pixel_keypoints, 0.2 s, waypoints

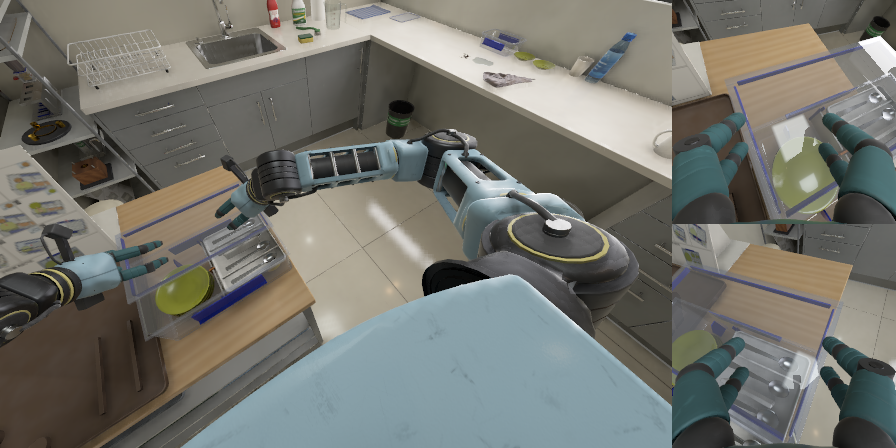R -231 -41 544, -62 18 77, 50 -66 56, 80, tips 19 -49 131, 19 48 131, -19 49 131, -19 -49 131. L -421 71 470, -5 -15 99, 98 -21 2, 79, tips 19 48 131, 19 -48 131, -19 -49 131, -19 48 131. Base. Camera 578, 0 -55 -83

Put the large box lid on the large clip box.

R432478447395520448427474462t500499500i500500501m500487501r500500500 L240624434331570450282585452t500500500i500500500m500513500r500500500 B500500500
